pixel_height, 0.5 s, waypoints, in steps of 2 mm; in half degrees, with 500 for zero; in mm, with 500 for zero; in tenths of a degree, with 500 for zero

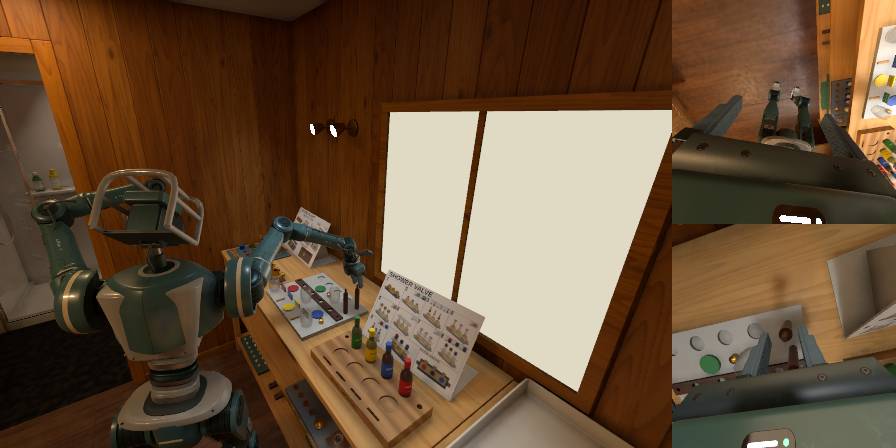R 99 734 1218, 22 96 15, 53 1 -85, 38. L -670 458 1101, 0 100 0, 99 0 16, 110. Base. Camera 893, 0 34 94, 100 0 0

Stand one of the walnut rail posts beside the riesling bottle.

R357293052501500500500 L165237217500500500500 B500500500
